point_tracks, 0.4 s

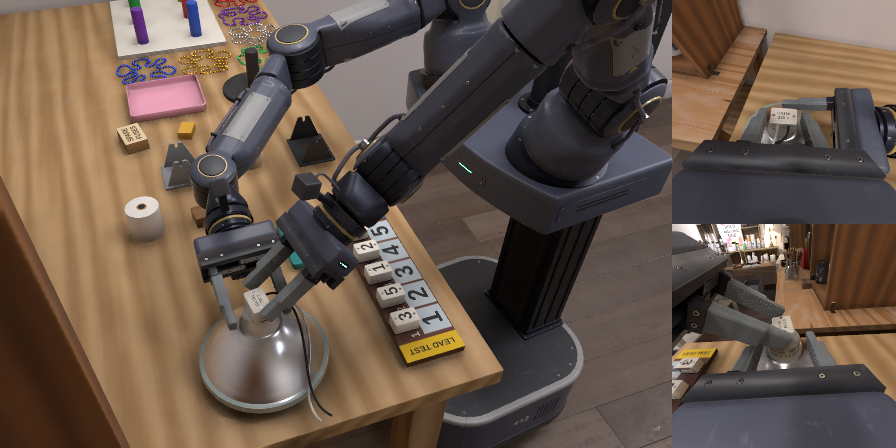R -101 113 758, 36 79 -50, -93 24 -28, 62. L -93 90 736, -71 70 11, -46 -57 68, 48. Camera 697, 1 -74 -67
0: (232.5, 236.2, 0.818)
1: (287.4, 301.1, 0.769)
2: (226.4, 319.1, 0.747)
10: (328.9, 228.2, 0.722)
11: (251.7, 277.3, 0.759)
12: (272.1, 312.8, 0.713)

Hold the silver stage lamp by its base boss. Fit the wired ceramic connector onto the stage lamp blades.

0: (231.6, 234.5, 0.820)
1: (286.2, 299.1, 0.771)
2: (225.3, 317.0, 0.748)
10: (335.1, 223.5, 0.721)
11: (257.8, 273.0, 0.758)
12: (278.6, 308.3, 0.712)
